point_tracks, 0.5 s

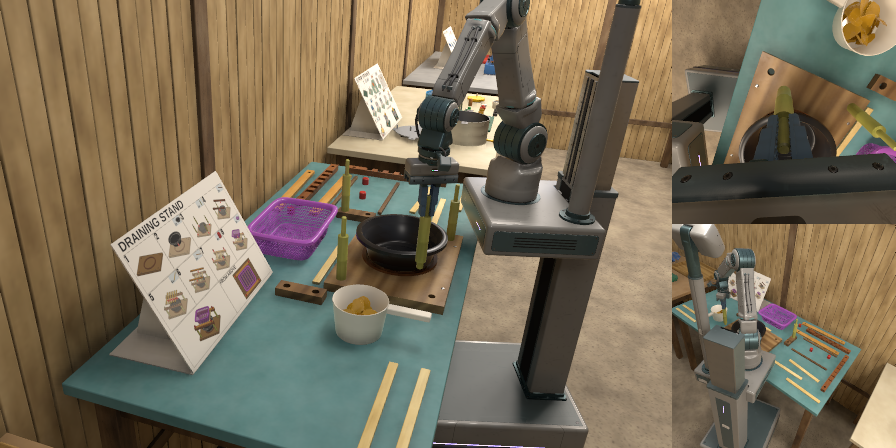R 208 -32 1317, -4 90 43, -98 4 -19, 11. Base. Camera 771, 4 -90 -43
0: (431.6, 159.5, 1.265)
1: (432.0, 208.9, 1.320)
2: (419.2, 209.5, 1.314)
base: (0.000, 0.000, 0.000)

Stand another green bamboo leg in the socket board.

0: (446.3, 181.7, 1.265)
1: (444.0, 230.5, 1.318)
2: (435.8, 231.0, 1.314)
